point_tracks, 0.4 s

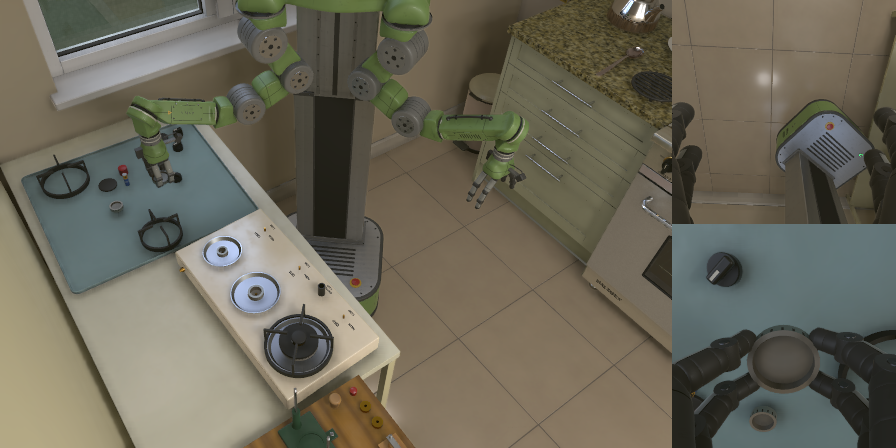R -541 -147 1879, -4 65 76, 56 64 -53, 37, tips 18 -27 146, 18 26 146, -18 26 146, -18 -27 146. L 477 -100 1870, -3 66 75, -81 43 -40, 126, tips 18 74 147, 18 -74 147, -18 -74 147, -18 74 147. Base. Camera 2235, 3 -66 -75
0: (152.2, 146.3, 1.788)
1: (155.8, 170.0, 1.894)
2: (163.4, 181.1, 1.864)
3: (0.018, -0.027, 0.146)
4: (0.018, 0.026, 0.146)
5: (-0.018, 0.026, 0.146)
6: (-0.018, -0.027, 0.146)
10: (499.3, 161.9, 1.779)
11: (473.2, 200.4, 1.841)
12: (506.8, 180.9, 1.899)
13: (0.018, 0.074, 0.147)
14: (0.018, -0.074, 0.147)
15: (-0.018, -0.074, 0.147)
16: (-0.018, 0.074, 0.147)
base: (0.000, 0.000, 0.000)

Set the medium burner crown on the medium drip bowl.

0: (164.0, 164.7, 1.722)
1: (168.3, 190.0, 1.824)
2: (174.3, 198.7, 1.801)
3: (0.018, -0.017, 0.144)
4: (0.018, 0.011, 0.142)
5: (-0.018, 0.011, 0.142)
6: (-0.018, -0.011, 0.142)
10: (499.3, 161.9, 1.779)
11: (473.2, 200.4, 1.840)
12: (506.8, 181.0, 1.899)
